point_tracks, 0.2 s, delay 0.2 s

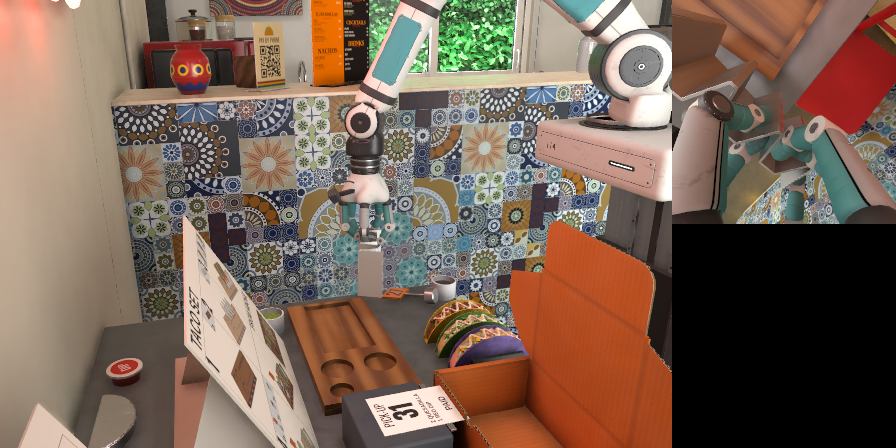R 61 38 1176, 1 96 28, 7 -28 96, 41, tips 0 -33 143, -4 -1 128, 7 7 134, -10 42 144, -16 -15 141. Base. Camera 1360, -2 -95 -32
0: (364.0, 185.0, 1.143)
1: (363.6, 245.7, 1.147)
2: (364.2, 236.6, 1.206)
3: (0.000, -0.033, 0.143)
4: (-0.004, -0.001, 0.128)
5: (0.007, 0.007, 0.134)
6: (-0.010, 0.042, 0.144)
7: (-0.016, -0.015, 0.141)
base: (0.000, 0.000, 0.000)

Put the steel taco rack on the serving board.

0: (341.1, 192.3, 1.083)
1: (343.9, 254.7, 1.098)
2: (339.6, 246.6, 1.142)
3: (0.001, -0.016, 0.134)
4: (-0.001, 0.000, 0.130)
5: (0.002, 0.004, 0.130)
6: (-0.012, -0.011, 0.120)
7: (0.003, 0.007, 0.124)
